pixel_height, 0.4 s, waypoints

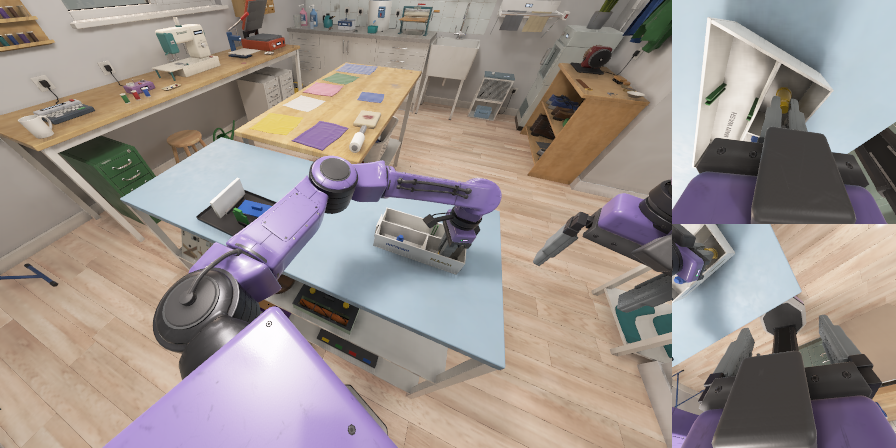R 367 300 164, 0 100 0, 71 0 -70, 94. L 321 544 384, 0 100 0, -12 0 -99, 12. Base. Head 45 48. Camera 599, 0 75 67, 100 0 0

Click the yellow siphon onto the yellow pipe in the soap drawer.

R582276299 L444248057501500501511 B500500500 E498499
